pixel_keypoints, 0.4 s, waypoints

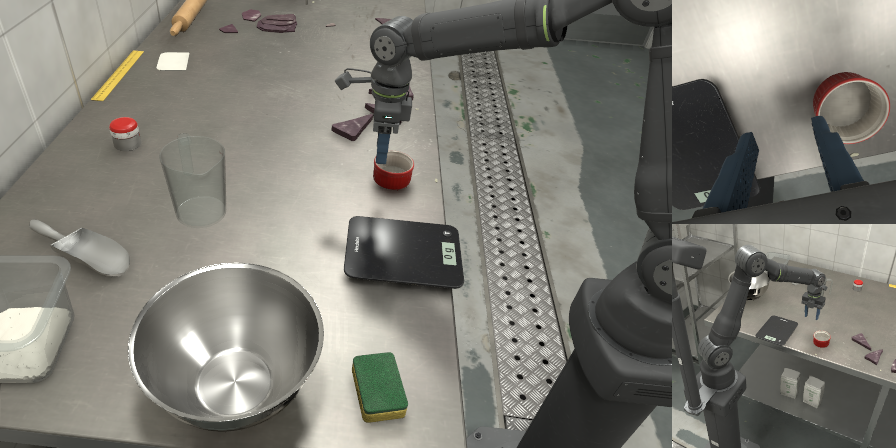R 92 -150 1075, -5 75 66, 9 -66 75, 49. Camera 1581, 5 -75 -66

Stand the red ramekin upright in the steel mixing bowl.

R566307581559407556559359592
